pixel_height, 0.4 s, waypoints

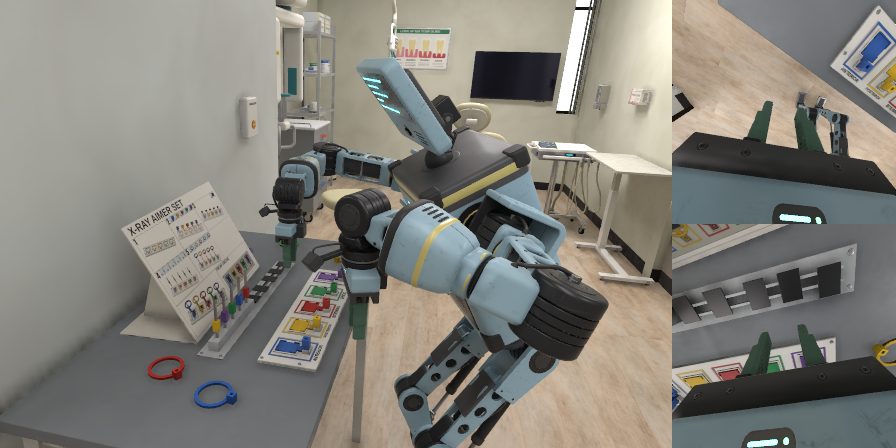R -118 537 1193, 0 100 0, 22 0 97, 38. L 48 432 688, -1 100 0, -12 0 99, 32. Base. Camera 605, 1 33 94, 100 -3 0

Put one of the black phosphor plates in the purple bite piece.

R282255044500500500500 L356325173500500500501 B500500500
